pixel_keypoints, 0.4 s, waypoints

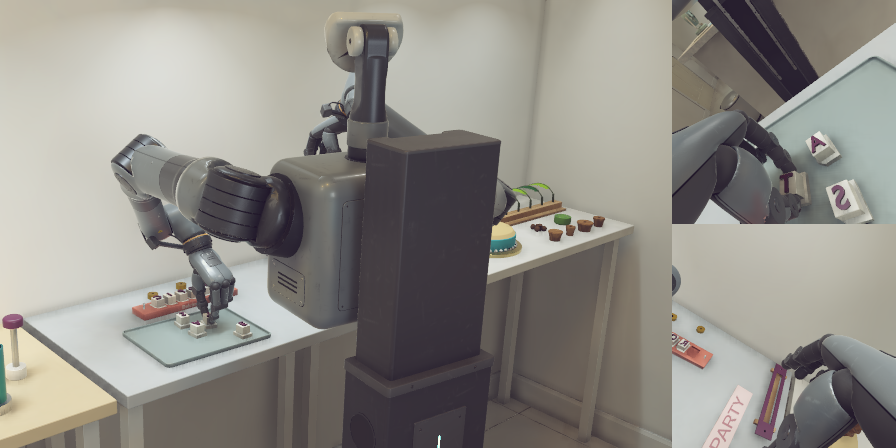R -26 -118 1891, -4 96 29, -57 -26 78, 96, tips 17 -13 122, 29 106 123, 6 107 125, -18 107 121. L -267 192 1838, -4 95 30, -75 -23 63, 7, tips 15 -28 123, 25 -60 124, 6 -44 66, -13 -41 58. Base. Camera 763, 4 -96 -29

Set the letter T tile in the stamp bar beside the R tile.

R489337500 L375518493371595494379599497t505482495i499517493m500499498r500499499
